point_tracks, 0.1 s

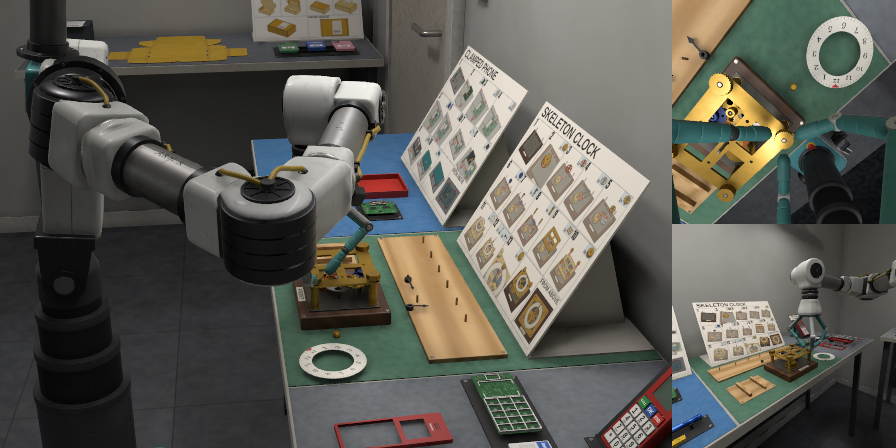R -32 99 1391, 1 92 38, -93 15 -33, 31, tips 0 -22 167, 19 10 168, -19 11 168. Camera 683, -1 -92 -38
0: (312.8, 215.1, 1.345)
1: (329.9, 285.2, 1.399)
2: (298.5, 290.8, 1.382)
3: (0.000, -0.022, 0.167)
4: (0.019, 0.010, 0.168)
5: (-0.019, 0.011, 0.168)

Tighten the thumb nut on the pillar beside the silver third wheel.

0: (313.3, 220.3, 1.348)
1: (329.5, 290.0, 1.402)
2: (297.9, 295.5, 1.385)
4: (0.019, 0.011, 0.168)
